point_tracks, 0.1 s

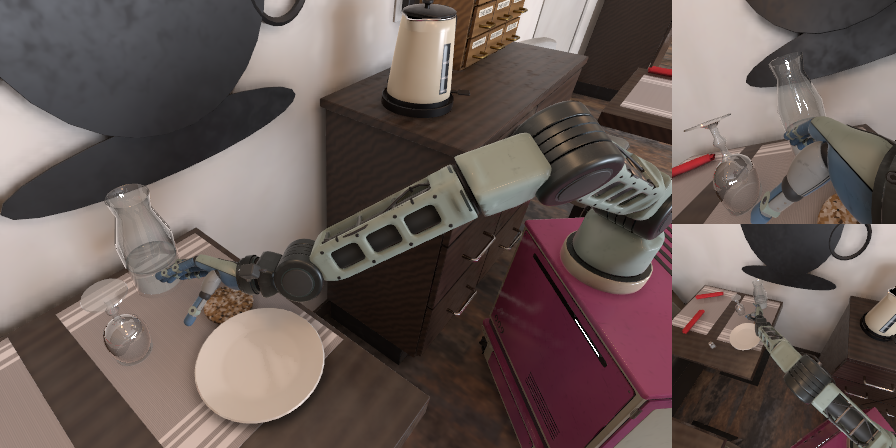R -264 120 668, -76 64 -11, -62 -65 45, 81, tips 13 -10 103, 18 89 104, 3 90 105, -11 90 102, -24 88 86. Camera 585, 1 -77 -64
0: (232.1, 248.7, 0.681)
1: (188.8, 318.9, 0.645)
2: (161.9, 274.5, 0.690)
3: (0.013, -0.010, 0.103)
4: (0.018, 0.089, 0.104)
5: (0.003, 0.090, 0.105)
6: (-0.011, 0.090, 0.102)
7: (-0.024, 0.088, 0.086)

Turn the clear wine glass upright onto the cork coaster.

0: (216.5, 266.0, 0.663)
1: (168.4, 337.7, 0.628)
2: (144.9, 289.5, 0.675)
